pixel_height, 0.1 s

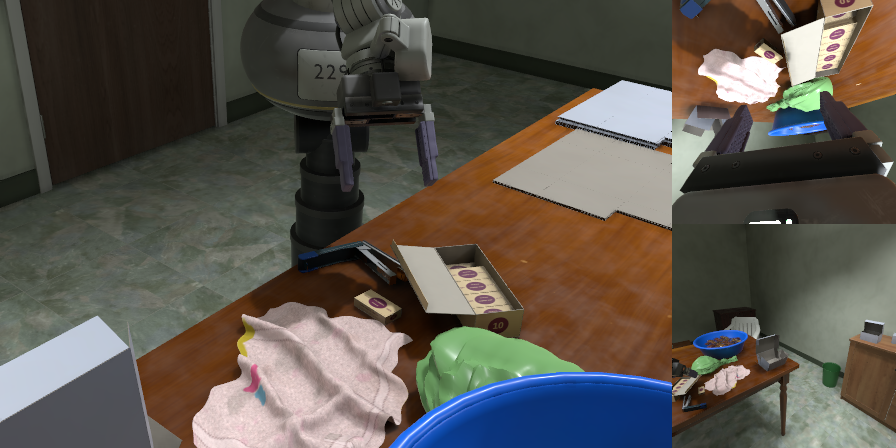R 71 386 820, 12 74 -66, 98 0 18, 91. Camera 539, 1 48 88, 100 -2 0

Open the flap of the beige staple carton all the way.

R382136183504500501503
